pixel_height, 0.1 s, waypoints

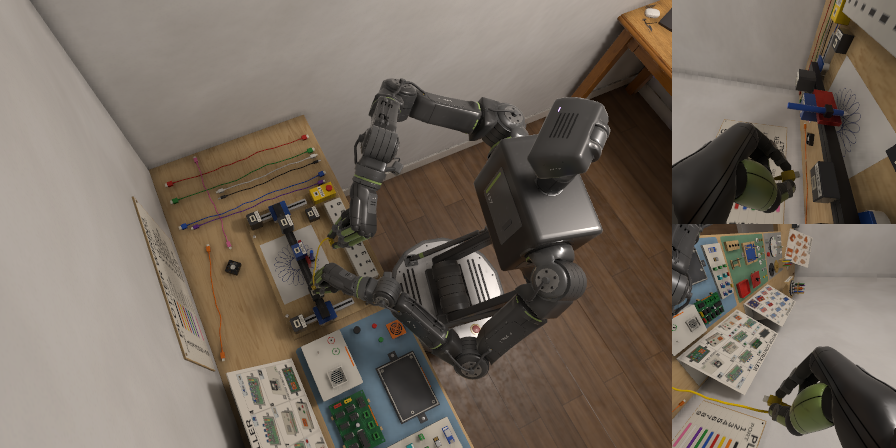R 29 932 348, -70 64 -32, 42 0 -91, 2, tips 16 33 125, 16 56 127, 7 45 65, -10 42 58, -22 41 53. L -17 1303 345, -70 68 -23, 56 31 -77, 2, tips 12 -35 124, 16 -59 125, 7 -44 66, -10 -40 59, -22 -40 53. Base. Camera 1424, 3 92 38, 100 -3 0

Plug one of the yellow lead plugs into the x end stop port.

R335237505500501500499t500509497i502490497m500500500l500500500 L316284123501500500517t503512501i498489500m500501508r500500506l501500505 B501500500
